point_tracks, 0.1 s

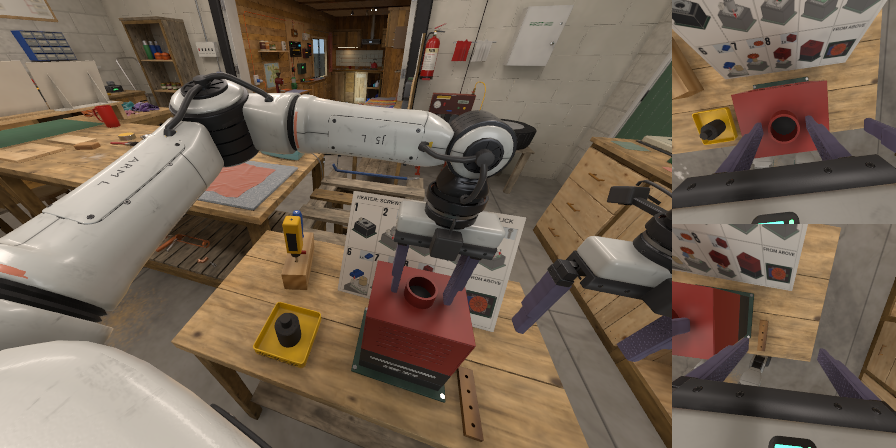R 358 168 337, 0 79 61, 96 18 -23, 128. L 153 118 404, 0 79 61, 96 18 -23, 80. Base. Camera 577, 0 -79 -61
0: (638.6, 284.4, 0.264)
1: (516.6, 320.7, 0.354)
2: (635.0, 349.3, 0.320)
10: (438.6, 238.6, 0.331)
11: (449.8, 295.4, 0.392)
12: (392.1, 282.0, 0.416)
base: (0.000, 0.000, 0.000)

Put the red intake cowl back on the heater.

0: (638.9, 284.3, 0.264)
1: (516.7, 320.7, 0.354)
2: (635.3, 349.2, 0.320)
10: (440.7, 233.1, 0.324)
11: (451.7, 291.8, 0.386)
12: (393.0, 278.3, 0.409)
